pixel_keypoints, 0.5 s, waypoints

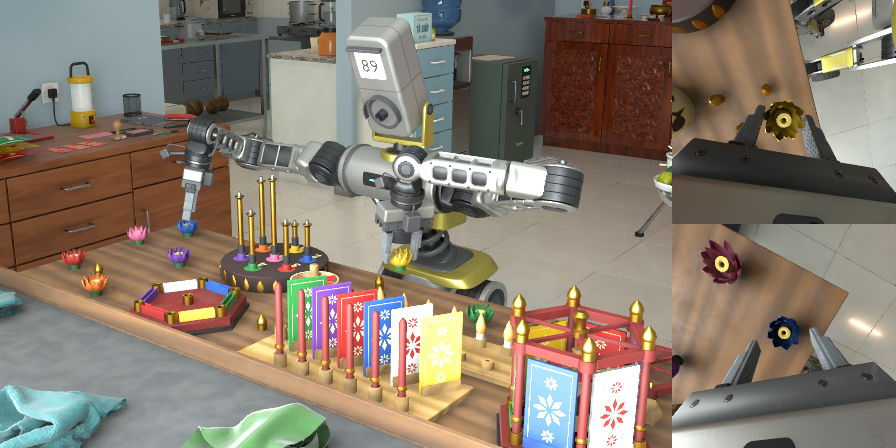R -370 -32 2264, -20 94 28, 0 -28 96, 70. L 134 65 1875, -7 89 46, 93 -10 34, 52. Base. Camera 680, -1 -96 -29

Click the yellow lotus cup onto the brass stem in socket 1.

R361412500351487500356472500 L509400543508473543492482531
